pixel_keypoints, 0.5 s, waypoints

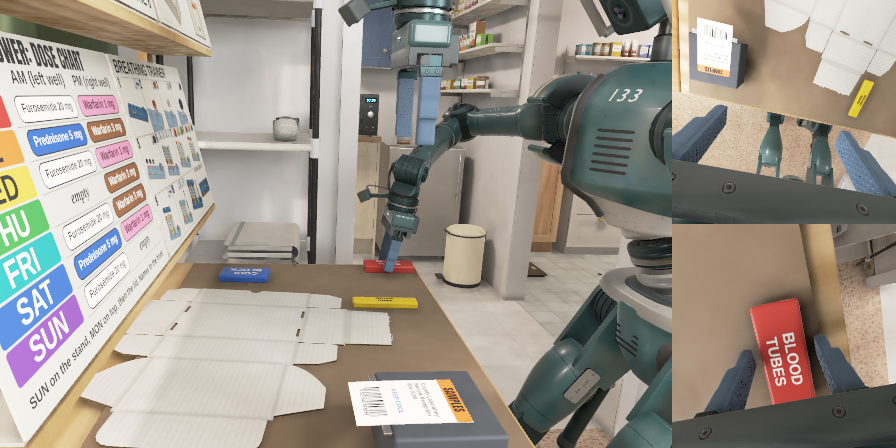R 113 83 1150, -23 95 22, -7 -24 97, 60. L 95 -115 633, -3 97 24, -7 -25 97, 110. Base. Camera 387, 3 -97 -24

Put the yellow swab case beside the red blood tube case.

R564451491553536491547521491 L583205500
